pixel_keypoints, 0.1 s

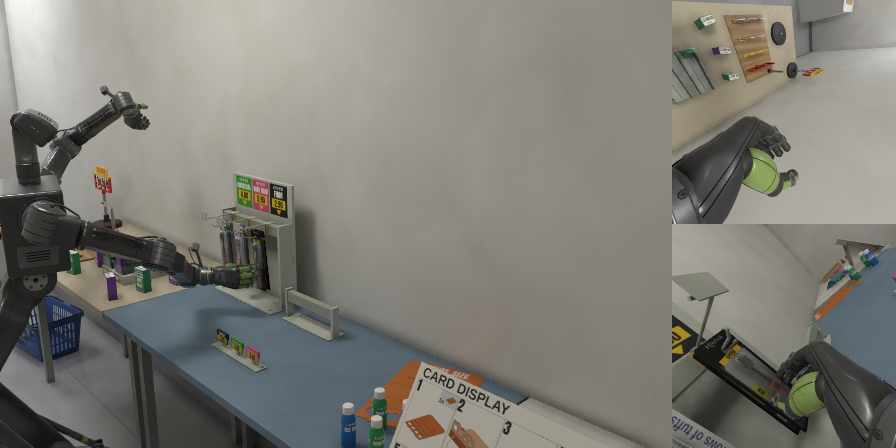R -279 148 2198, 80 -14 58, 59 13 -79, 19, tips 15 28 125, 21 63 126, 4 62 126, -13 56 122, -27 58 109. L -747 -434 2502, 32 -38 87, 47 -73 -50, 28, tips 15 -25 124, 21 -68 125, 4 -68 125, -13 -69 121, -27 -70 110. Base. Camera 863, -1 -97 -26

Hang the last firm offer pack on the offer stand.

R386573500414562502421565498t500496500i500507500m500507500r501510500l500509500 L289343500309326501306337499t500500500i500499500m500500500l500500500 B500500500
